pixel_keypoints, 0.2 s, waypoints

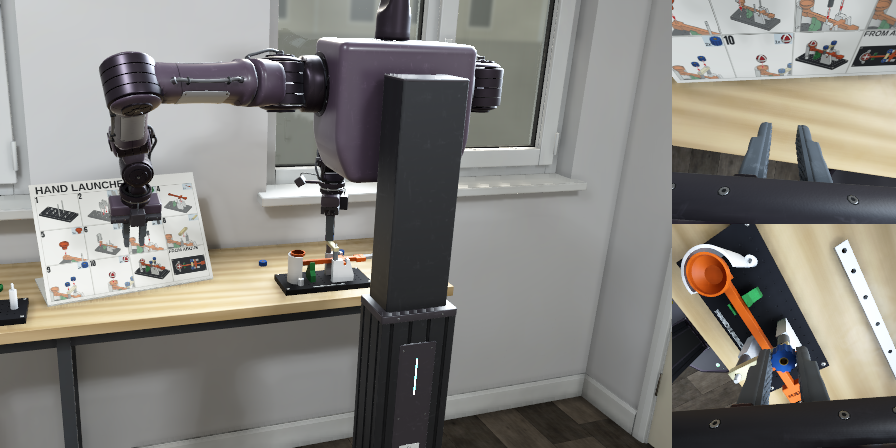R -17 30 1844, -4 95 30, 7 -29 95, 22. L -475 39 1597, -20 78 60, 91 -8 41, 23. Base. Camera 709, 5 -95 -30

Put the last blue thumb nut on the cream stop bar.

R495451500490516507494513494 L300462500 B500500500
